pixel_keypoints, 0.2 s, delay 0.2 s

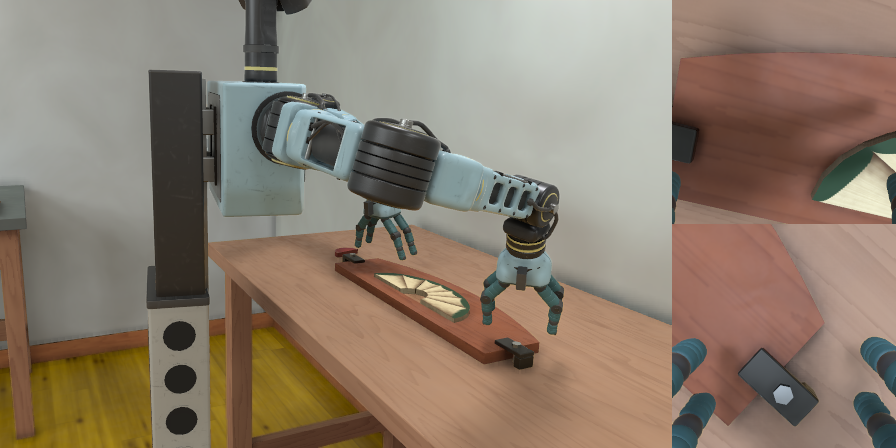R 309 153 1056, 9 85 51, 94 10 -33, 87, tips 19 -52 131, 19 51 131, -19 52 131, -19 -51 131. L 114 54 1472, 10 95 31, 66 17 -73, 112, tips 19 72 127, 19 -72 128, -19 -72 128, -19 72 128. Base. Camera 453, 3 -97 -22

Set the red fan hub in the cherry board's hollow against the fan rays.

R686546501648627501716642500t500500500i500500500m500500500r500500500 L520447584539524581504508576i500500500m500500500r500499500
